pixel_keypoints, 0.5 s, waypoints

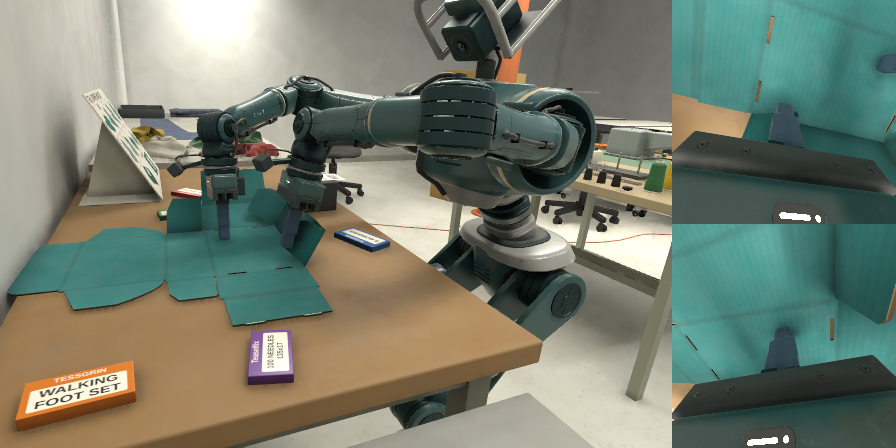R -227 19 880, 2 99 16, -37 -14 92, 0. L -90 30 793, -26 94 21, -38 -30 88, 0. Base. Camera 319, 4 -95 -31

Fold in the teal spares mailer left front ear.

R384437505390527503388524509 L440435442425524476432544428 B500500500
